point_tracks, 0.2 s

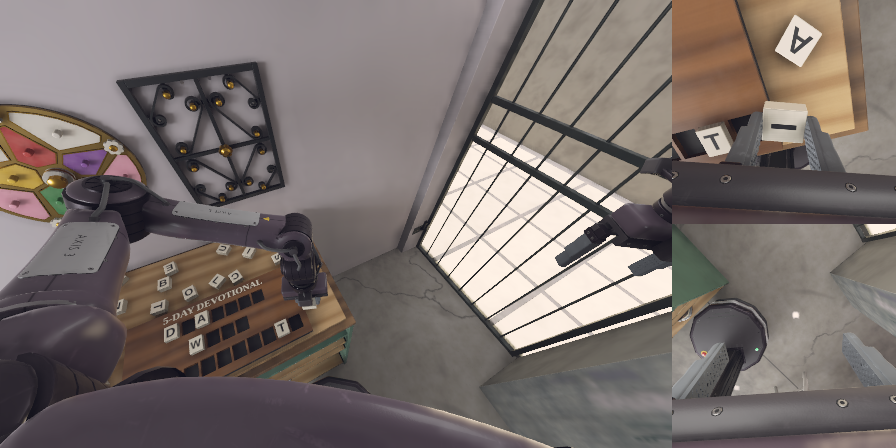R 466 69 393, 0 65 76, 99 12 -10, 110. L -78 220 642, 0 64 77, 99 -8 6, 39. Base. Camera 726, 0 -64 -76
0: (681.8, 217.0, 0.301)
1: (560.5, 257.6, 0.399)
2: (642.6, 267.7, 0.386)
10: (303.2, 281.1, 0.550)
11: (318.2, 298.5, 0.644)
12: (297.5, 300.7, 0.640)
base: (0.000, 0.000, 0.000)

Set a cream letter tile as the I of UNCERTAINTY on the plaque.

0: (681.5, 216.8, 0.301)
1: (560.4, 257.5, 0.399)
2: (642.5, 267.6, 0.386)
10: (282.3, 291.6, 0.527)
11: (298.6, 311.6, 0.615)
12: (282.1, 307.0, 0.623)
